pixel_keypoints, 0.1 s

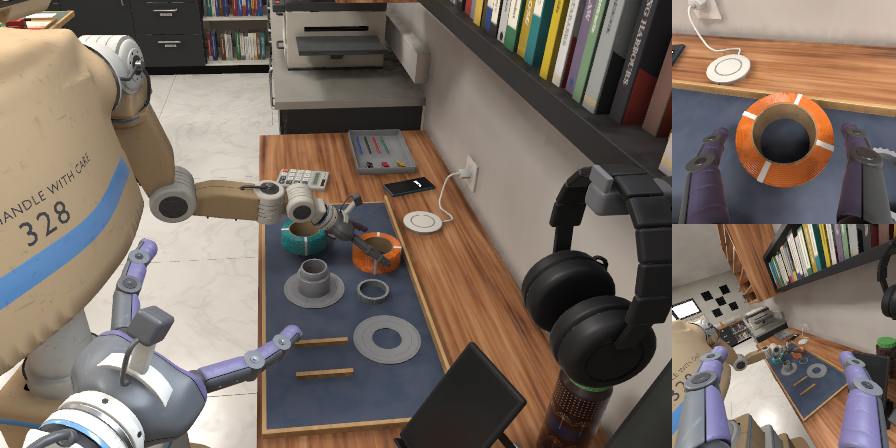R -104 62 490, 30 -46 84, 86 50 -4, 126, tips 0 -74 146, 0 74 147. L 92 49 1367, 73 41 55, 31 52 -79, 126, tips 0 75 146, 0 -74 147. Base. Camera 850, 1 -84 -54

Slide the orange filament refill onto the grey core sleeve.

R298750500310542500452669500 L503506507t500500500i500500500
